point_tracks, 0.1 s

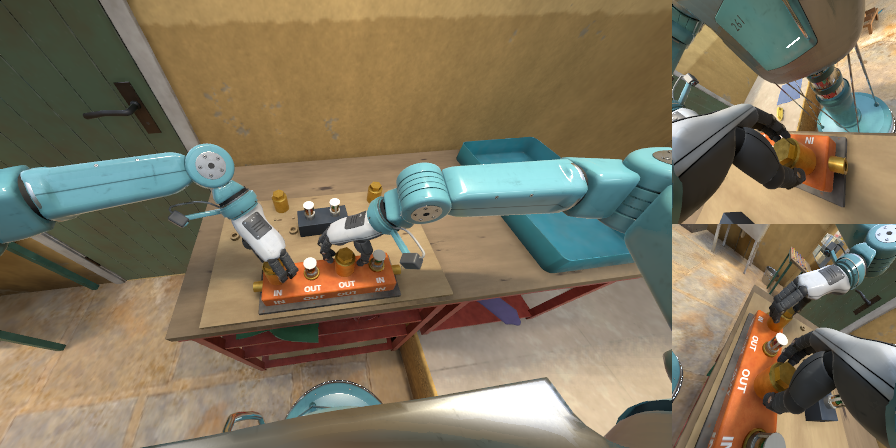R 20 74 482, 0 64 77, -97 -18 16, 48, tips 15 15 124, 24 78 125, 6 79 125. L -130 89 470, 0 62 79, -80 -47 38, 48, tips 16 -15 124, 23 -79 125, 7 -78 125. Base. Head -8 51. Camera 537, 0 -63 -78
0: (346.5, 221.2, 0.390)
1: (360.2, 260.8, 0.476)
2: (329.1, 254.2, 0.487)
3: (0.015, 0.015, 0.124)
4: (0.024, 0.078, 0.125)
5: (0.006, 0.079, 0.125)
10: (257.5, 231.5, 0.376)
11: (262.1, 256.6, 0.483)
12: (284.7, 274.4, 0.457)
13: (0.016, -0.015, 0.124)
14: (0.023, -0.079, 0.125)
15: (0.007, -0.078, 0.125)
base: (0.000, 0.000, 0.000)
head: (-0.132, 0.893)

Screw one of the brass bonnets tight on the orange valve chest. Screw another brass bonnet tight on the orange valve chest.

0: (346.5, 220.8, 0.390)
1: (360.1, 255.5, 0.485)
2: (328.7, 258.6, 0.480)
5: (0.006, 0.078, 0.125)
10: (257.7, 231.5, 0.376)
11: (258.3, 261.1, 0.476)
12: (288.2, 269.4, 0.464)
15: (0.007, -0.079, 0.125)
head: (-0.131, 0.892)
